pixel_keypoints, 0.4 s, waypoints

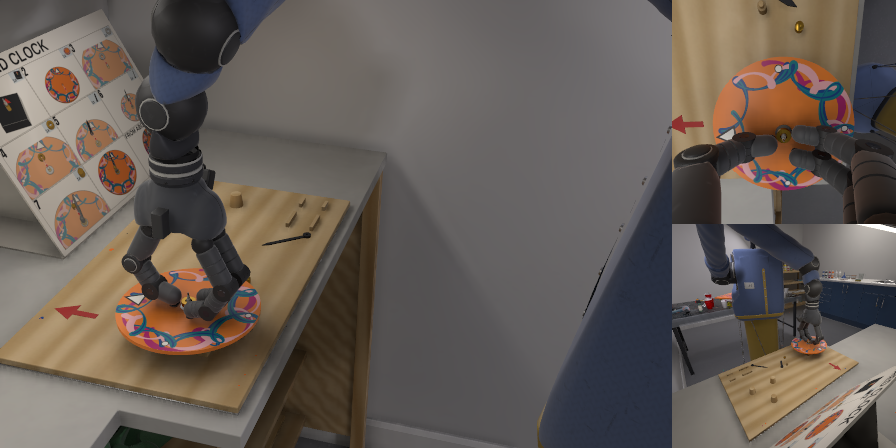R -186 101 975, -3 88 48, 94 19 -28, 14, tips 0 -19 159, 15 18 160, -15 17 160. Base. Camera 631, 3 -87 -49

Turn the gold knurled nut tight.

R349492502341625488371613515t500500500i500500500m500500500 B500500500
